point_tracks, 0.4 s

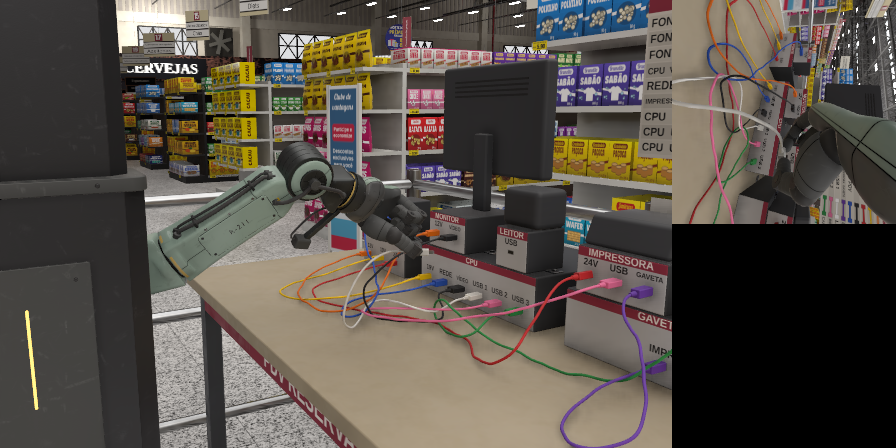R 147 45 1036, 80 60 1, 17 -24 96, 3, tips 22 40 128, 26 70 131, 8 54 76, -13 52 67. Base. Camera 382, -1 -98 -18
0: (365.4, 207.1, 1.035)
1: (422.5, 251.9, 1.025)
2: (422.9, 248.1, 1.047)
3: (0.022, 0.040, 0.128)
4: (0.026, 0.070, 0.131)
5: (0.008, 0.054, 0.076)
6: (-0.013, 0.052, 0.067)
base: (0.000, 0.000, 0.000)

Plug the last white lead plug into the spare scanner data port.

0: (364.7, 199.7, 1.067)
1: (420.0, 240.4, 1.078)
2: (418.1, 237.3, 1.097)
3: (0.025, 0.060, 0.118)
4: (0.028, 0.051, 0.119)
6: (-0.013, 0.052, 0.066)
base: (0.000, 0.000, -0.001)
